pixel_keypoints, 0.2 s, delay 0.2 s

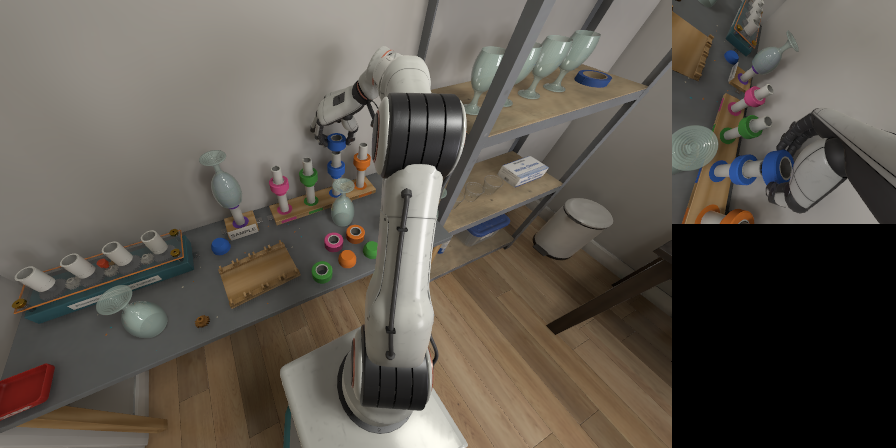R 0 -287 883, 4 30 95, -100 -6 6, 57, tips 22 25 176, 34 103 178, 9 105 178, -14 61 80, -31 59 72. Base. Camera 763, 0 -65 -76

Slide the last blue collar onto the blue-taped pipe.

R497350525508384522490384521t501517497i499493499m500489497r500500500l501500500 B500500500
